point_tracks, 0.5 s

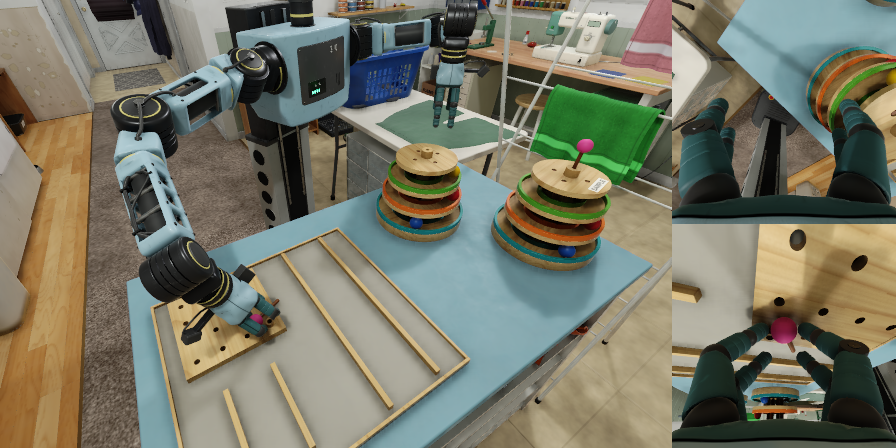R -143 169 605, 31 49 81, -75 -40 53, 29, tips 19 -23 131, 19 22 131, -19 22 131, -19 -22 131. L 297 -307 886, 3 77 63, -23 62 -75, 112, tips 19 66 131, 19 -66 131, -19 -66 131, -19 66 131. Base. Camera 555, -3 -77 -63
0: (221.7, 291.9, 0.507)
1: (267.7, 319.2, 0.592)
2: (251.5, 304.9, 0.618)
3: (0.019, -0.023, 0.131)
4: (0.019, 0.022, 0.131)
5: (-0.019, 0.022, 0.131)
6: (-0.019, -0.022, 0.131)
10: (450.4, 65.8, 0.810)
11: (442.5, 121.8, 0.837)
12: (441.3, 104.5, 0.935)
13: (0.019, 0.066, 0.131)
14: (0.019, -0.066, 0.131)
15: (-0.019, -0.066, 0.131)
16: (-0.019, 0.066, 0.131)
base: (0.000, 0.000, 0.000)

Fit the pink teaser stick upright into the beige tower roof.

0: (219.6, 286.3, 0.498)
1: (262.6, 311.3, 0.589)
2: (254.0, 303.8, 0.603)
3: (0.019, -0.012, 0.128)
4: (0.019, 0.006, 0.126)
5: (-0.019, 0.006, 0.126)
6: (-0.019, -0.007, 0.126)
10: (450.4, 65.8, 0.810)
11: (442.4, 121.7, 0.837)
12: (441.3, 104.5, 0.935)
